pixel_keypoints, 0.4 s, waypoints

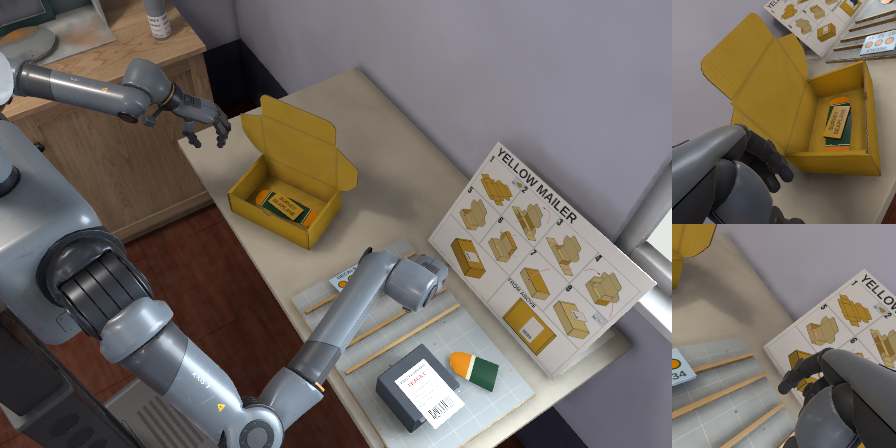R 171 138 1197, 1 59 81, 51 -70 50, 46, tips 17 4 122, 27 89 124, 6 44 75, -13 40 66. L -308 -200 1401, 1 58 81, -99 14 -9, 36, tips 16 -20 123, 26 -73 124, 6 -73 124, -15 -73 121. Base. Camera 2019, 0 -59 -81

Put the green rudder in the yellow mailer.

R650625450633686454643648454t500500500i500500500m500500500r500500500 Lt500500500i500500500m500500500r500500500 B500500500
